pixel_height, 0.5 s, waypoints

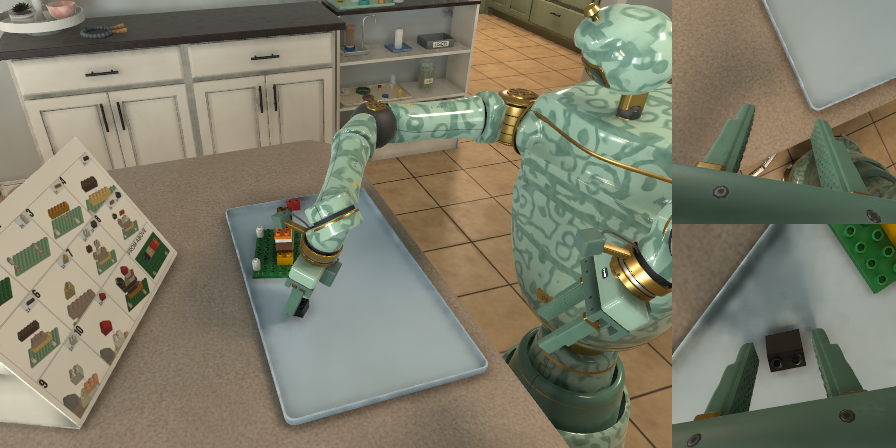R -69 671 739, -32 94 13, 34 -1 94, 47. L 282 521 517, -55 82 16, 28 0 96, 50. Base. Camera 707, 0 57 82, 100 0 0

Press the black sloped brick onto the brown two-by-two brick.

R297303020 B500500500
